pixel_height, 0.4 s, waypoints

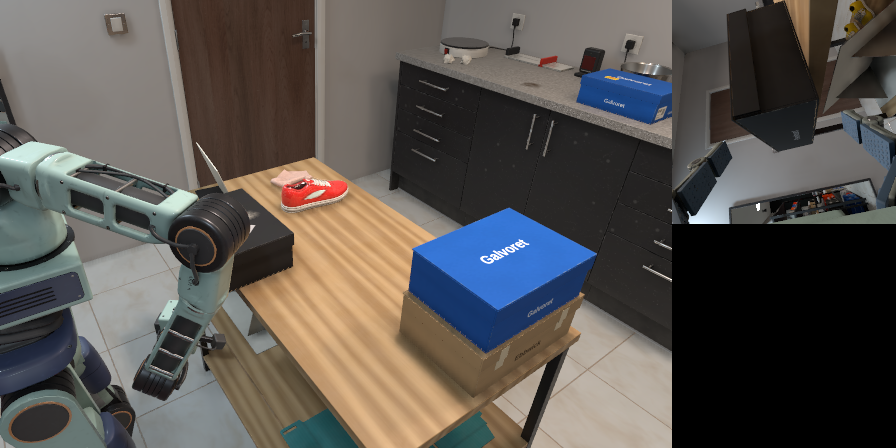R -290 712 874, 7 0 100, 1 100 0, 138. Base. Camera 762, 1 53 84, 100 -2 0

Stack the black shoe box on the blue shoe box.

R210261053500499500499 B500500500
